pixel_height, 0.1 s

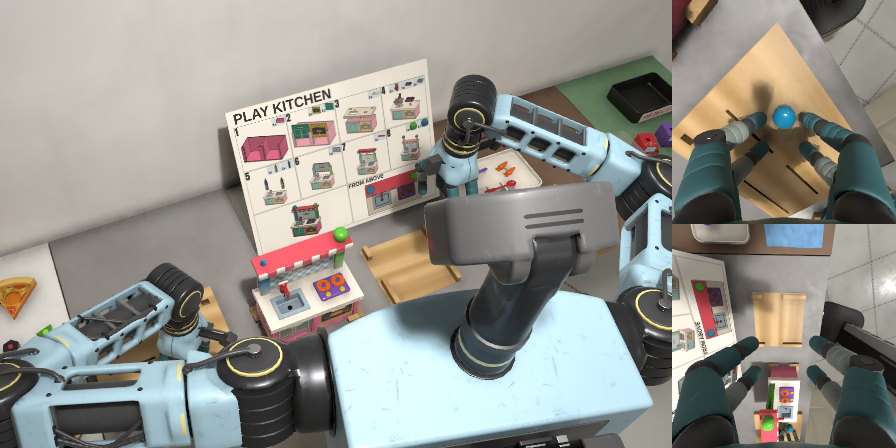R 250 889 731, 0 100 -1, 46 -1 -89, 51, tips 19 -34 130, 19 34 131, -19 34 131, -19 -34 131. L -176 1071 501, 0 100 -1, -25 0 -97, 35, tips 18 25 131, 19 -26 131, -19 -25 131, -19 25 131. Base. Camera 1109, 6 80 60, 100 -7 0

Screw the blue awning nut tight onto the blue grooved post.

R441198221500500500501t500500500i500501500m500501500r500499500 L188359033501500500490t500495500i500505500m500505500r500495500 B500500500
